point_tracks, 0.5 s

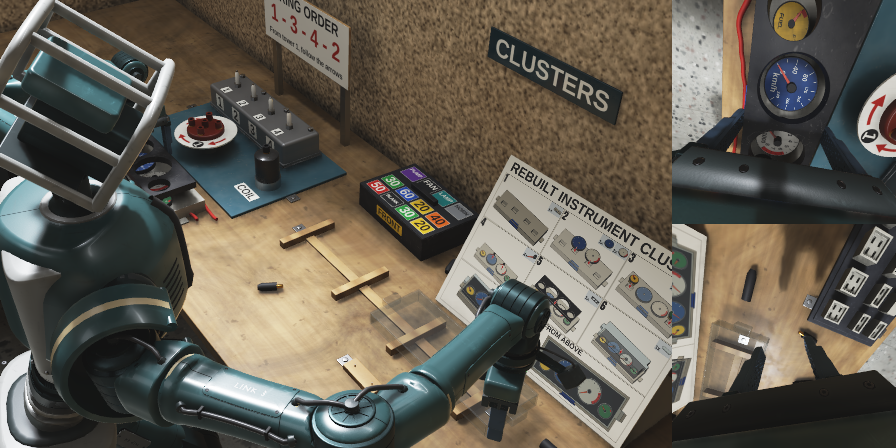R 233 271 1178, 0 79 62, -34 58 -74, 55. L -414 -146 1788, 0 79 61, 83 -35 45, 101. Base. Camera 1049, 0 -79 -61
0: (509.5, 355.7, 1.104)
1: (503.9, 394.6, 1.205)
2: (493.4, 434.1, 1.150)
10: (134.7, 106.6, 1.714)
11: (168.7, 146.9, 1.815)
12: (116.6, 164.2, 1.761)
base: (0.000, 0.000, 0.000)

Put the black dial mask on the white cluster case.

0: (509.4, 355.8, 1.104)
1: (503.8, 394.6, 1.205)
2: (493.3, 434.2, 1.150)
10: (134.3, 112.0, 1.721)
11: (166.6, 152.2, 1.818)
12: (120.3, 168.7, 1.770)
